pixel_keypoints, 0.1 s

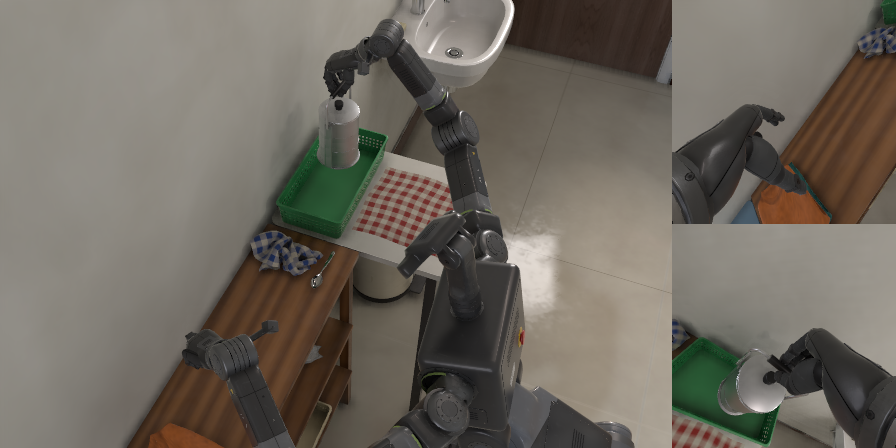R 5 -341 2043, -7 64 77, -93 -33 19, 0, tips 15 39 124, 19 55 126, 4 53 124, -12 54 122, -27 54 109. L -256 292 1655, -5 61 79, 67 61 -42, 96, tips 15 12 123, 23 -106 124, 7 -106 125, -10 -40 66, -22 -39 60. Base. Camera 1656, -1 -66 -75

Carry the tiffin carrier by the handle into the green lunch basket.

R509228514509284514502281514t502525489i500484493m501493496r500498499l500501500 L373664500t500500500i500500500m500500500r500500500l500500500 B500500500
